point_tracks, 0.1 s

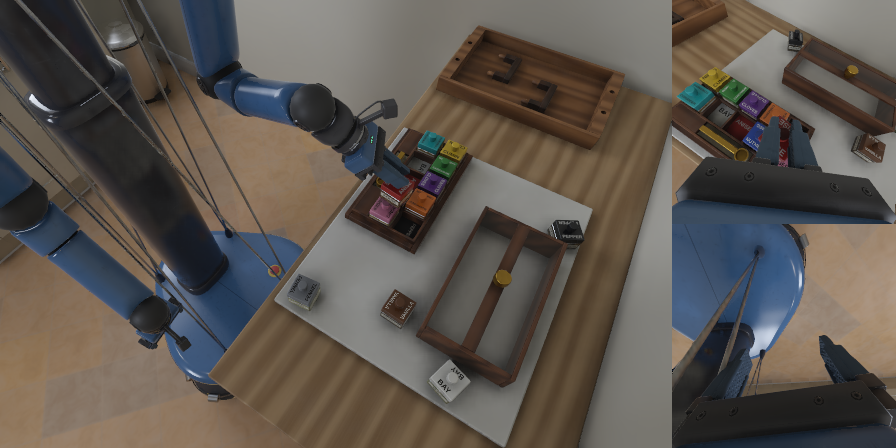R -449 267 1047, -24 35 91, -46 78 -42, 94. L 125 -93 776, 73 45 52, -15 84 -52, 16. Base. Camera 1568, -1 -52 -85
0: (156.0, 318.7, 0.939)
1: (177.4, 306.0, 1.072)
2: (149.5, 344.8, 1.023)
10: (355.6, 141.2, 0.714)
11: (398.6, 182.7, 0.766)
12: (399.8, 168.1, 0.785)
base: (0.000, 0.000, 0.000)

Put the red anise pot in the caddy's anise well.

0: (156.0, 318.9, 0.939)
1: (177.3, 306.2, 1.071)
2: (149.5, 344.9, 1.023)
10: (367.1, 127.1, 0.733)
11: (408.9, 162.4, 0.794)
12: (408.6, 154.6, 0.805)
